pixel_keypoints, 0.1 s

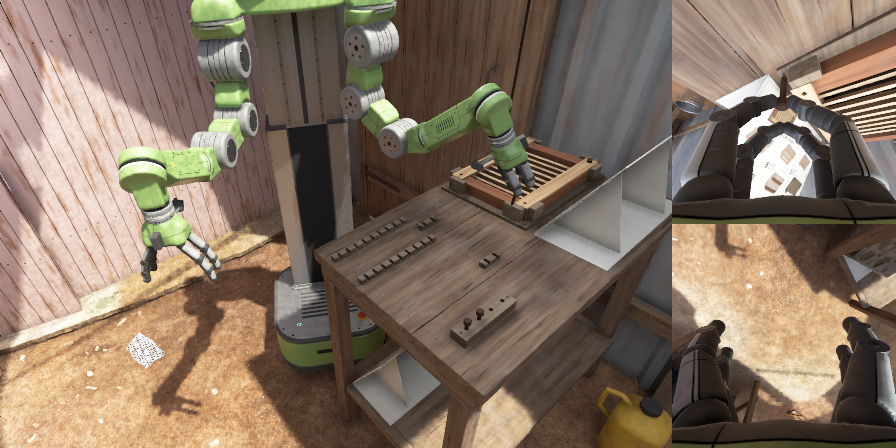R -342 104 919, 7 80 59, 100 -4 -7, 126, tips 18 -74 147, 18 74 147, -18 74 147, -18 -74 147. L 477 -98 1069, 52 68 52, -8 -56 82, 8, tips 18 10 146, 18 -14 146, -18 -5 146, -18 5 146. Base. Camera 722, -7 -80 -59

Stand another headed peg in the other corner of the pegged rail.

R329504500 L671372543683421539687427546t500480489i500529484m500531480r500469480 B500500500
